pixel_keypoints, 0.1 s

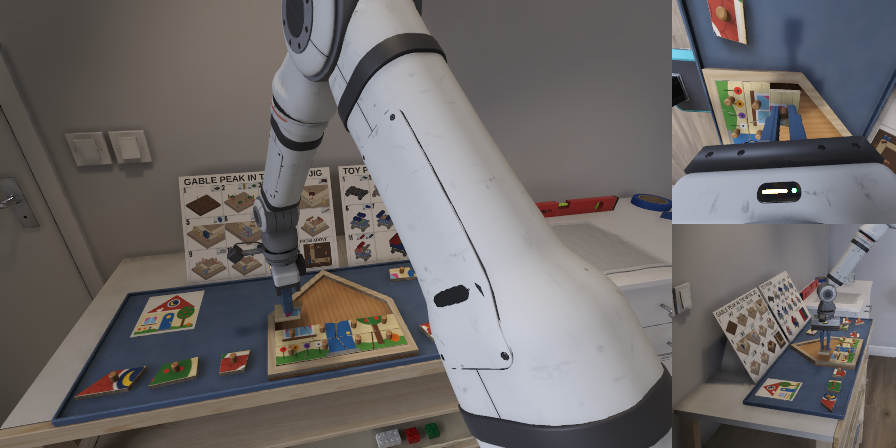R -107 175 685, 1 88 47, -32 -44 84, 12. Camera 548, -1 -89 -47

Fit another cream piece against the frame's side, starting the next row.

R445552501452624508450615494
